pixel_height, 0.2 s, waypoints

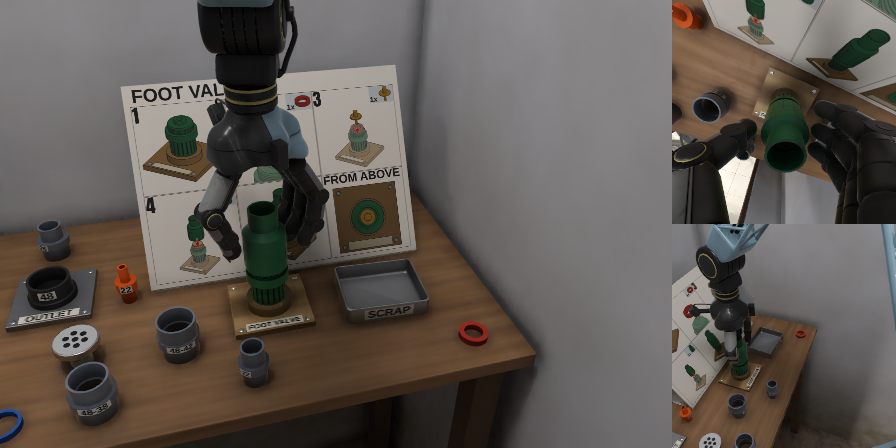R -94 417 613, 0 100 0, 81 0 59, 68, tips 0 -47 176, 30 44 178, 0 45 178, -30 44 178. Camera 548, 0 55 84, 100 0 0

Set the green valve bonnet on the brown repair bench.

R261231131500549500500t500500500i500500500m500500500r500499499
